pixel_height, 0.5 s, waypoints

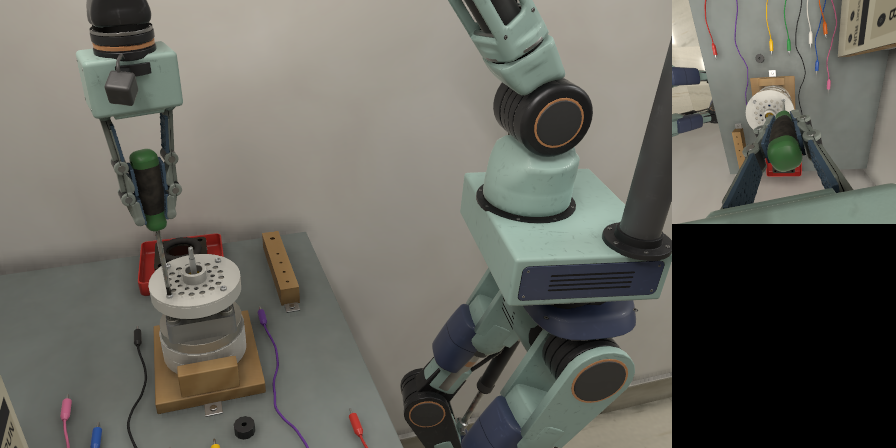R -222 347 641, 0 100 -1, -89 0 -46, 26. Base. Camera 642, 0 51 86, 100 0 0

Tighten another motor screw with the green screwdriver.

R153204293500628498474 B500500500
